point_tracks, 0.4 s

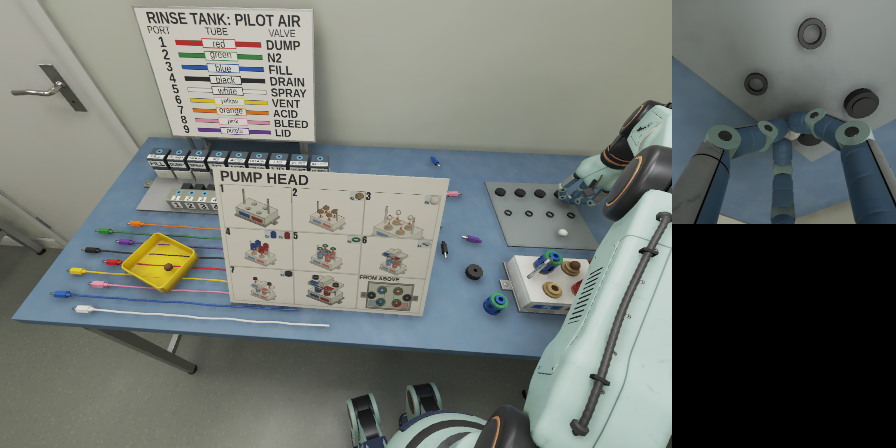R 648 -69 776, 7 51 86, -26 -82 51, 7, tips 0 -5 144, 12 5 145, -15 7 145. Base. Head -10 53. Camera 610, 0 -60 -80
0: (603.7, 168.2, 0.674)
1: (574.7, 201.7, 0.769)
2: (567.9, 194.1, 0.783)
3: (0.000, -0.005, 0.144)
4: (0.012, 0.005, 0.145)
5: (-0.015, 0.007, 0.145)
base: (0.000, 0.000, 0.000)
head: (-0.176, 0.926)

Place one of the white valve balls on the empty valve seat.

0: (618.7, 163.2, 0.611)
1: (583.9, 199.8, 0.708)
2: (578.2, 193.7, 0.718)
3: (0.000, -0.001, 0.143)
4: (0.004, 0.002, 0.141)
5: (-0.006, 0.003, 0.141)
